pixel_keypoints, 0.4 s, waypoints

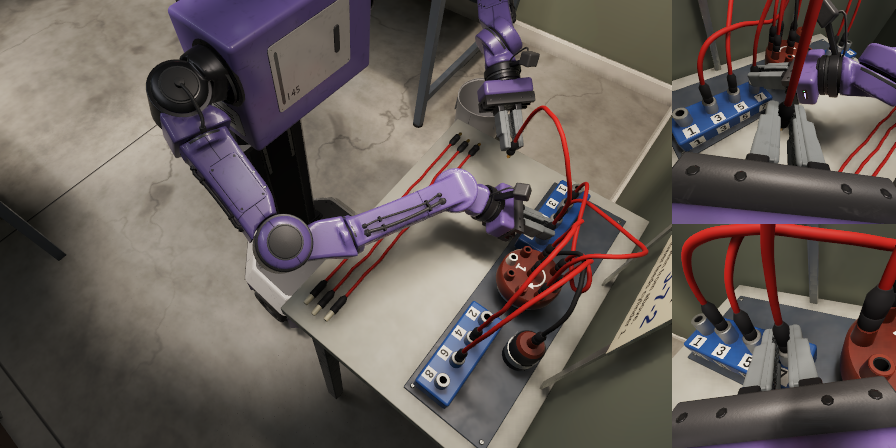R 410 9 879, 91 33 25, -18 85 -49, 14. L 346 -159 881, 9 99 -9, -100 9 -1, 14. Base. Camera 867, -4 -51 -86

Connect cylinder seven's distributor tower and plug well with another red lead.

R656472496706497493706510500 L667292499669380499679379499 B500500500
